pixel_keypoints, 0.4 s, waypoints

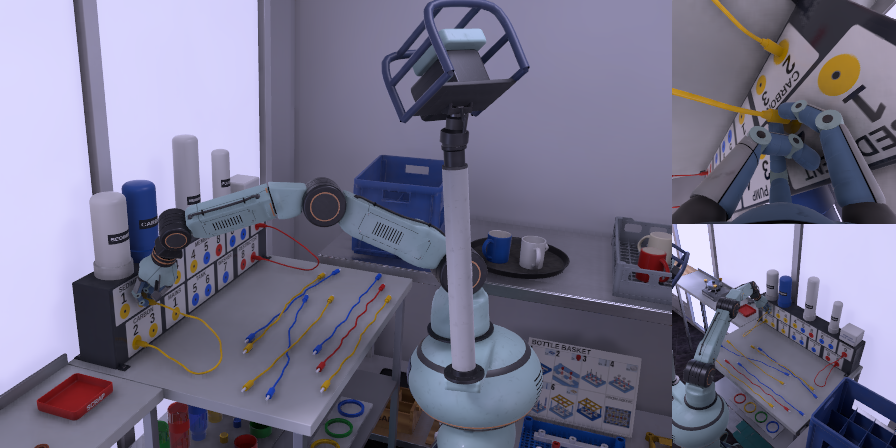R -476 188 1698, -42 70 58, -84 -55 6, 20, tips 0 28 102, 12 -6 143, -11 -5 143. Base. Camera 889, 2 -94 -33

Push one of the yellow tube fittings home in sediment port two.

R321565496315613501306606500t500500500i481503492m519502491 B500500500
